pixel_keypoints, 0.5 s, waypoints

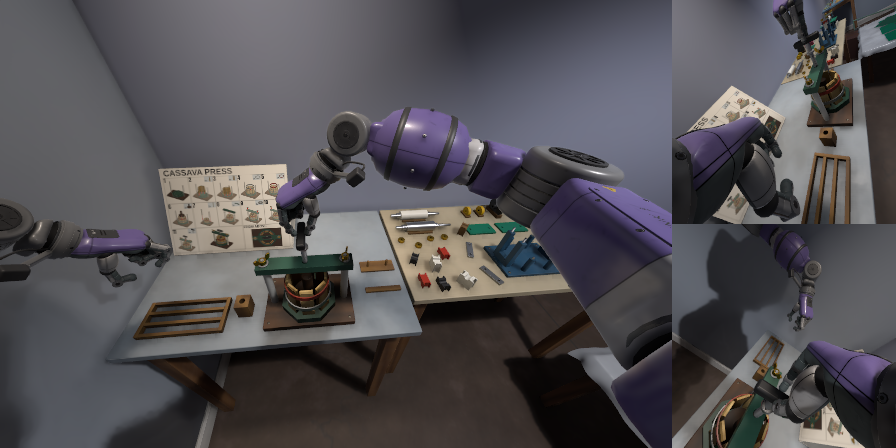R -77 14 483, 0 76 64, -100 5 -6, 6, tips 16 33 124, 16 62 125, 7 45 63, -10 43 56. L -414 109 495, 0 76 65, -68 47 -55, 21, tips 17 -22 106, 17 -72 108, 6 -44 74, -10 -40 66. Base. Camera 607, 0 -76 -65

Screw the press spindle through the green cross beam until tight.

R456437505468509505459510505t500512496i502489496r500500500 L278513499i500500500m500500499r500500499 B501500500
